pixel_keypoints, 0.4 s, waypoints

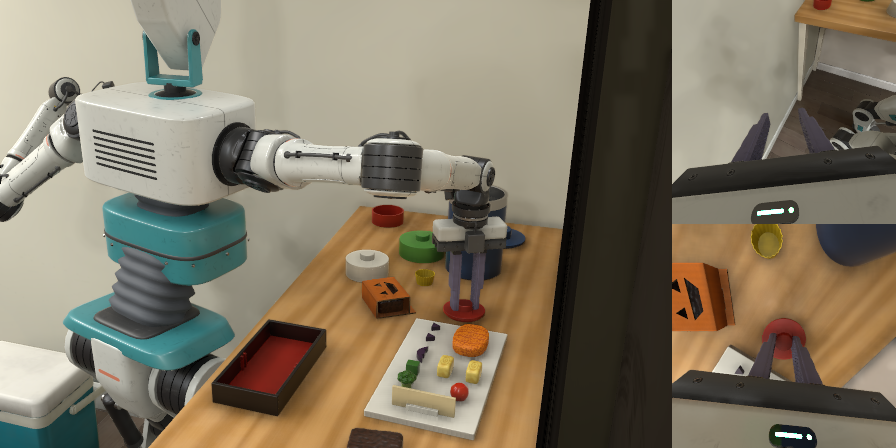R 247 150 1466, 0 93 37, 99 -5 12, 28. L -484 -156 1941, 65 63 43, 25 36 -90, 52. Base. Camera 707, 0 -93 -37

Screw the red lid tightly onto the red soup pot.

R630498491621586493632586491 B500500500
